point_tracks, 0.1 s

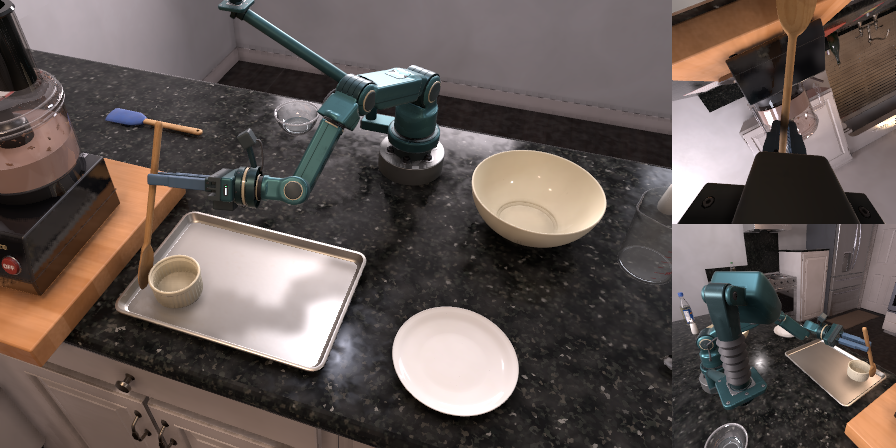R -298 -76 904, -99 -9 6, -8 26 -96, 11. Camera 776, 0 -72 -70
0: (227.4, 183.8, 0.897)
1: (160.6, 175.8, 0.919)
2: (153.3, 179.2, 0.890)

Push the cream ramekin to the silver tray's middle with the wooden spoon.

0: (235.8, 185.6, 0.902)
1: (168.1, 178.3, 0.919)
2: (163.5, 180.5, 0.900)
